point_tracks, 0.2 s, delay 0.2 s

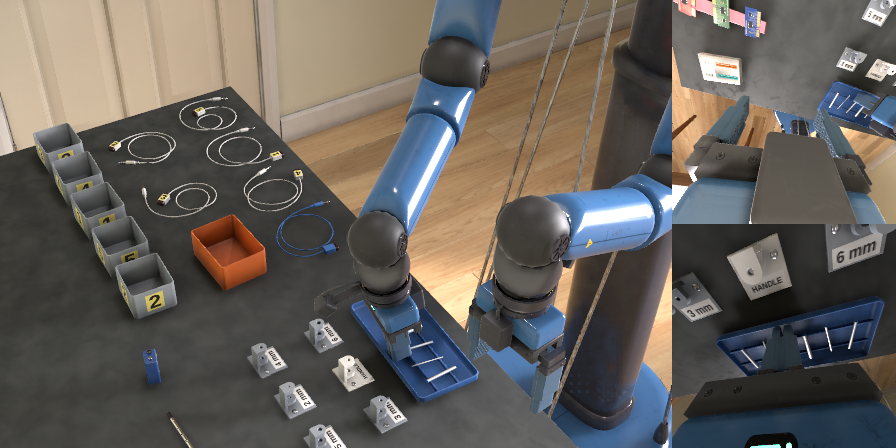R 91 181 1373, 17 72 68, -38 -58 72, 3. L 208 179 1130, 1 77 64, -60 -51 62, 94. Camera 1037, -1 -77 -64
0: (386.7, 292.2, 1.292)
1: (401.2, 352.6, 1.365)
2: (394.5, 342.0, 1.381)
10: (520.1, 300.7, 1.053)
11: (475.9, 344.3, 1.165)
12: (543.4, 402.2, 1.094)

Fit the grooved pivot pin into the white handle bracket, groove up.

0: (388.4, 284.9, 1.283)
1: (401.1, 345.6, 1.357)
2: (395.3, 336.1, 1.371)
10: (520.1, 300.6, 1.053)
11: (475.8, 344.3, 1.165)
12: (543.4, 402.2, 1.095)
